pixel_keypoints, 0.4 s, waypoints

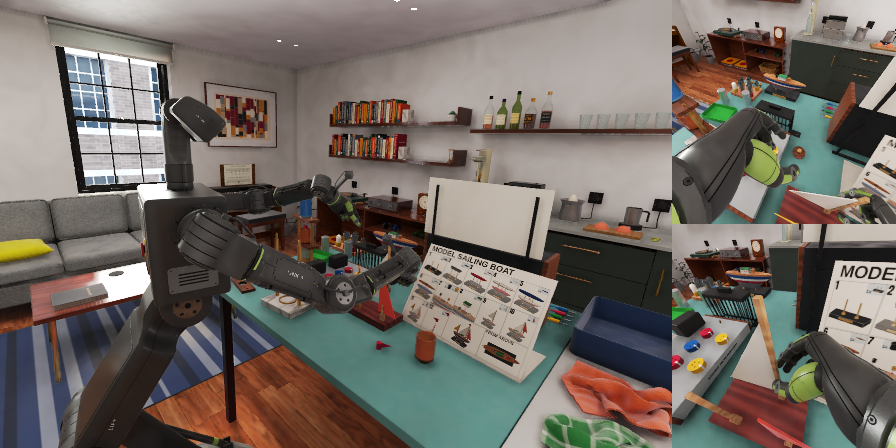R 197 207 1187, -45 64 63, 73 -15 67, 18, tips 15 30 125, 23 63 125, 6 63 125, -10 40 66, -22 39 59. L 87 -7 1256, 59 80 11, -12 22 -97, 30, tips 15 -16 124, 15 -77 125, 7 -44 74, -10 -40 66, -21 -39 60. Base. Camera 1404, 3 -97 -24

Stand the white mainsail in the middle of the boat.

R567563518546592520550589513t500500500i500500500m500500500r500500500l500500500 L503458501521497505522494496t500500500m500500499r500500500l500500498 B500500500
